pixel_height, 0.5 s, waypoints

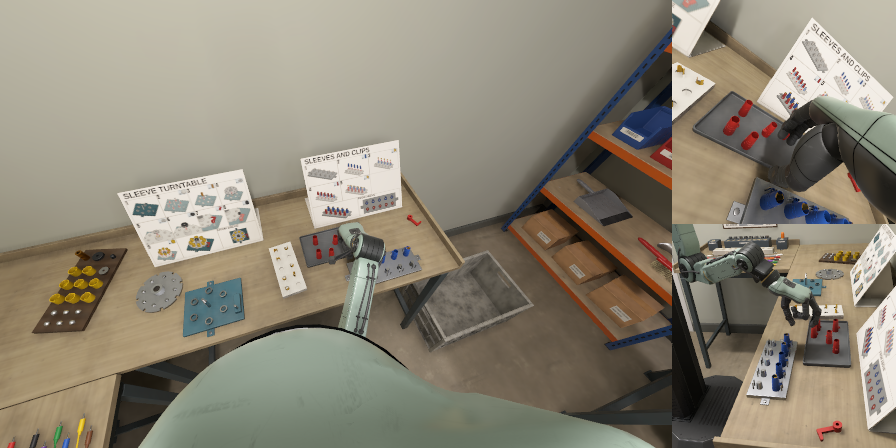R 38 788 502, -2 99 10, -20 -10 97, 49, tips 19 25 149, 31 94 150, 9 94 150, -13 49 79. Base. Head -17 52. Camera 884, 0 79 62, 100 0 0

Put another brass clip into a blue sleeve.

R345247097500500500534t500487500i500514500m500513500r500500499 B500500500
